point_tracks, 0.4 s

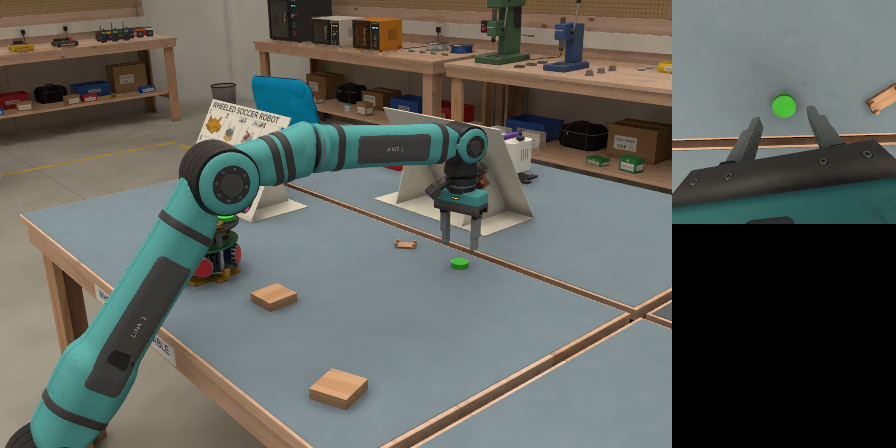R 277 37 1640, 3 94 34, -76 -20 62, 62. Base. Camera 670, -4 -94 -34
0: (460.2, 188.3, 1.599)
1: (475.1, 243.7, 1.615)
2: (443.2, 235.8, 1.666)
base: (0.000, 0.000, 0.000)

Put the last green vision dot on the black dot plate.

0: (459.7, 203.2, 1.612)
1: (474.5, 258.0, 1.628)
2: (442.9, 249.8, 1.679)
